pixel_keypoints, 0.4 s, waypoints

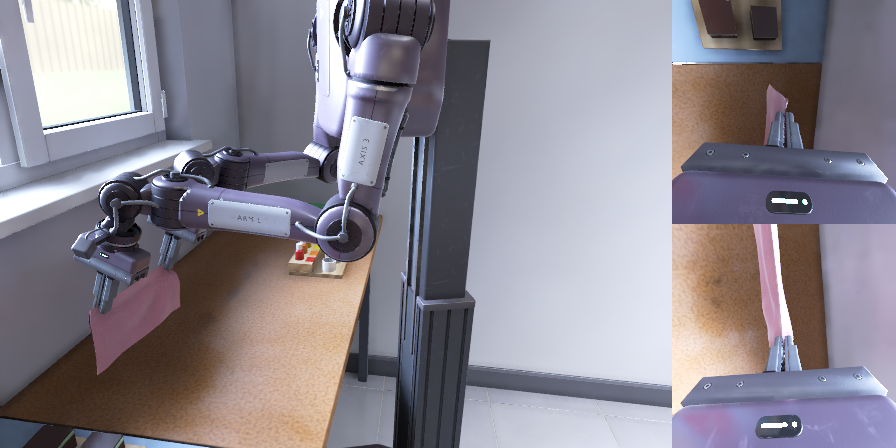R -355 80 1008, -35 90 25, -91 -39 13, 2. L -406 140 836, -33 89 31, -91 -39 14, 2. Base. Camera 606, 1 -95 -33

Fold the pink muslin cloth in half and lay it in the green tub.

R369467493356549491345540493 L300514492278598495291609492 B500500500
